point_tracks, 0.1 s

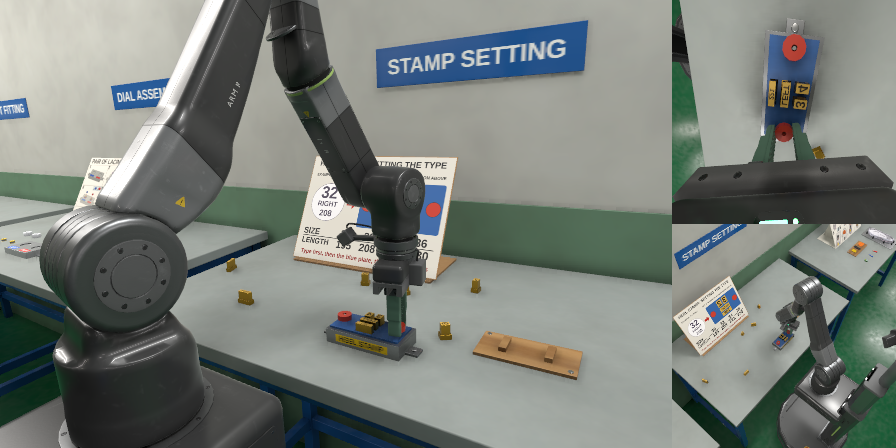R 102 166 739, 5 97 24, 37 -24 89, 23. Base. Camera 392, -5 -97 -24
0: (395.1, 254.3, 0.710)
1: (393.0, 329.0, 0.720)
2: (399.5, 317.4, 0.758)
base: (0.000, 0.000, 0.000)

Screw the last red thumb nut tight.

0: (395.1, 254.1, 0.710)
1: (392.3, 324.9, 0.733)
2: (400.2, 320.8, 0.746)
